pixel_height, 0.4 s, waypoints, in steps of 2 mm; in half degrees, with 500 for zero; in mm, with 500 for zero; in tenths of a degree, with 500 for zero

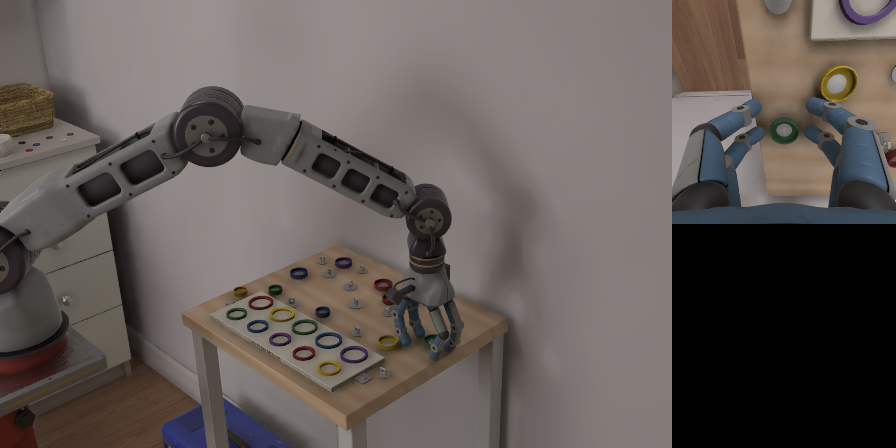R 125 817 1292, 0 100 0, -67 0 74, 49, tips 18 -32 147, 18 33 147, -18 33 147, -18 -33 147. Base. Camera 1634, -2 41 91, 100 5 0

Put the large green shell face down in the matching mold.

R426341408500500500479t500510499i500490499m500489499r500511499 B500500500
